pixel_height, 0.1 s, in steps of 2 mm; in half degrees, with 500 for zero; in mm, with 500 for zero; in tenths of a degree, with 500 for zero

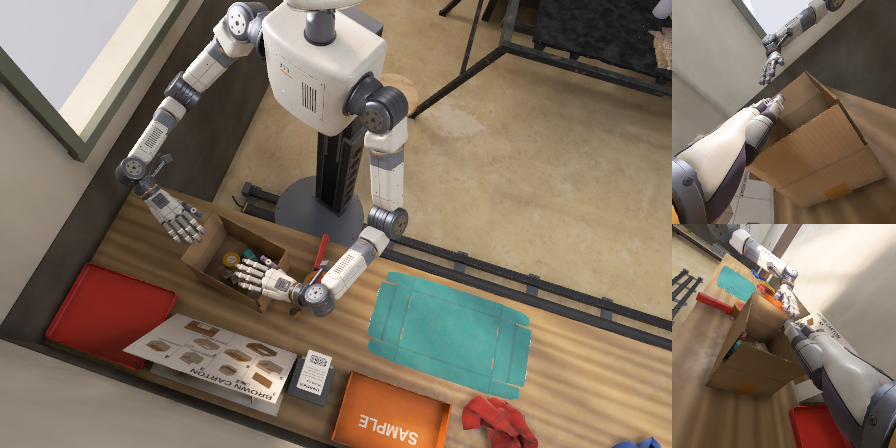R -386 1246 498, 28 93 -25, 69 -37 -63, 28, tips 56 104 74, 27 144 97, 4 150 107, -18 145 98, -40 123 85. L -128 1278 331, -39 91 17, 83 42 -37, 30, tips 56 -104 74, 27 -144 97, 5 -153 102, -18 -145 97, -40 -123 85. Base. Camera 2241, 6 92 38, 100 -6 0

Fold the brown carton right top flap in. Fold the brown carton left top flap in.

R189226486496483495501i500499500m500503496r500499500 L267280482500500500501t500500500i500501501m500499500r500500500l500501501 B500500500
